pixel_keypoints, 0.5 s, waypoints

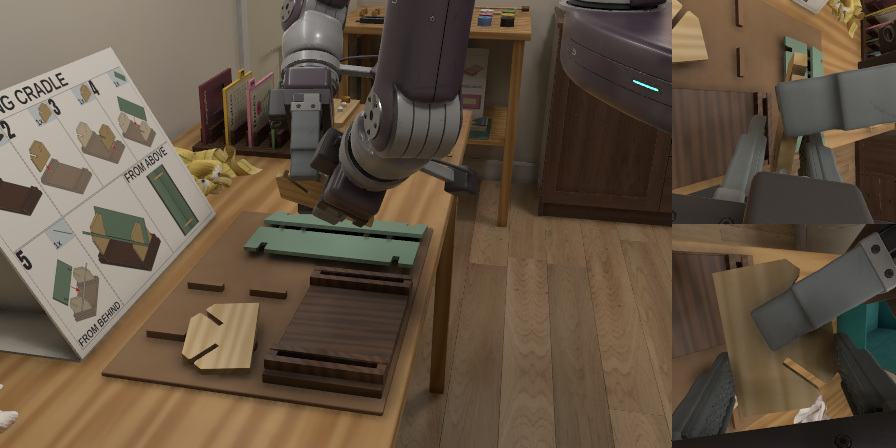R -30 -40 817, -2 92 -38, -4 -38 -92, 77. L -2 -29 808, -28 25 93, 35 -87 34, 30. Base. Camera 487, 0 -91 -41

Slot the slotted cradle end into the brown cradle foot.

R474301500473467495467416506 L534403500501446494494470507 B500500500
